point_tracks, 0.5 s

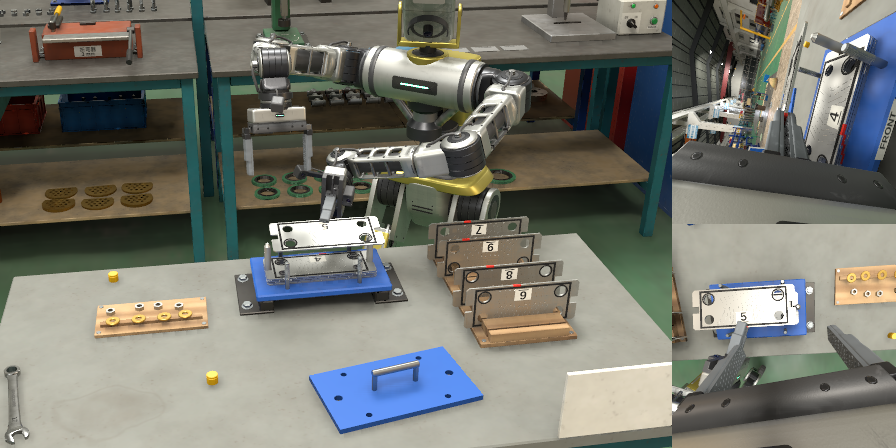R -116 -116 1852, 4 98 19, -94 10 -32, 110. L -23 -8 1907, -18 61 -77, -5 78 63, 3. Base. Camera 1002, 1 -89 -45
0: (275.2, 107.0, 1.830)
1: (308.5, 163.6, 1.873)
2: (247.2, 168.5, 1.832)
10: (334.3, 186.1, 2.000)
11: (324.0, 223.5, 1.914)
12: (324.4, 214.8, 1.900)
base: (0.000, 0.000, 0.000)

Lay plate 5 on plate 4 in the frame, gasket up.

0: (275.4, 107.0, 1.829)
1: (308.7, 163.6, 1.873)
2: (247.4, 168.5, 1.832)
10: (327.6, 190.4, 2.008)
11: (317.2, 224.8, 1.917)
12: (317.4, 217.1, 1.906)
